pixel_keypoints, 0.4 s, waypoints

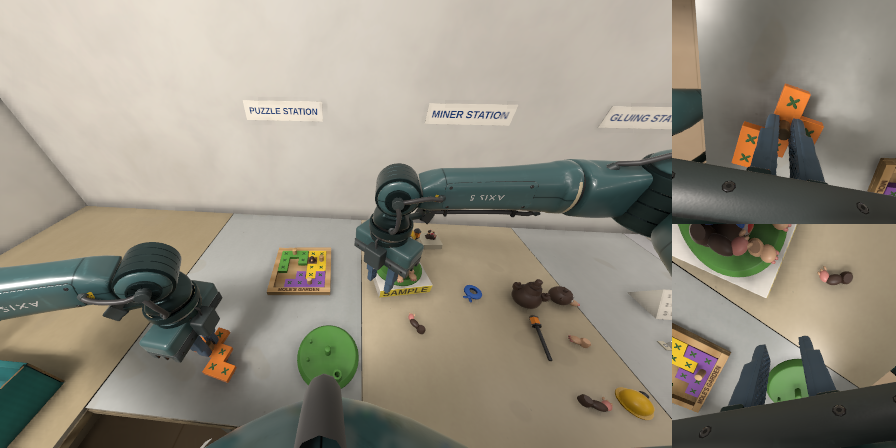R 90 113 456, 1 78 62, 70 44 -56, 30. L -241 226 420, 0 79 62, 16 -61 77, 12. Base. Camera 491, 0 -79 -62

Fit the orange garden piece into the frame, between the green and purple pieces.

R551515501533571500553592500 L365563535393618517384631542 B500500500
